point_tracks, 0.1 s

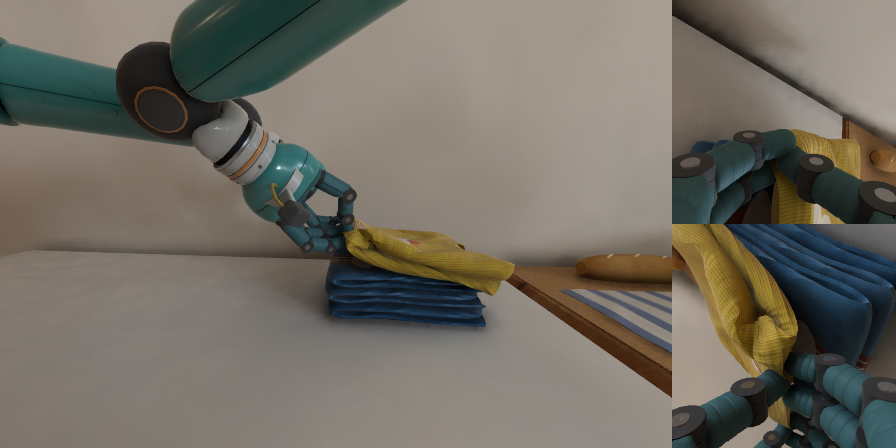R 8 9 369, 60 49 63, -70 71 12, 0, tips 0 -6 143, 12 8 145, -12 6 145. L 13 -8 493, 63 52 57, 69 -71 -12, 0, tips 0 4 143, 12 -1 143, -12 -9 147. Base. Head 6 9. Camera 979, 0 -99 -15
0: (275.4, 177.4, 0.292)
1: (345.8, 224.4, 0.367)
2: (335.5, 234.7, 0.370)
3: (0.000, -0.006, 0.143)
4: (0.012, 0.008, 0.145)
5: (-0.012, 0.006, 0.145)
10: (294.9, 177.8, 0.424)
11: (346.0, 214.4, 0.492)
12: (338.4, 222.3, 0.494)
13: (0.000, 0.004, 0.143)
14: (0.012, -0.001, 0.143)
15: (-0.012, -0.009, 0.147)
base: (0.000, 0.000, 0.000)
head: (0.098, 0.149)

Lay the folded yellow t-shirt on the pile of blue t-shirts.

0: (270.0, 186.4, 0.293)
1: (341.3, 230.5, 0.369)
2: (331.2, 240.9, 0.371)
3: (0.000, 0.003, 0.139)
4: (0.012, -0.001, 0.141)
5: (-0.012, -0.001, 0.142)
10: (290.8, 183.7, 0.426)
11: (342.8, 218.9, 0.493)
12: (335.3, 226.8, 0.495)
13: (0.000, -0.005, 0.139)
14: (0.012, 0.002, 0.142)
15: (-0.012, 0.003, 0.141)
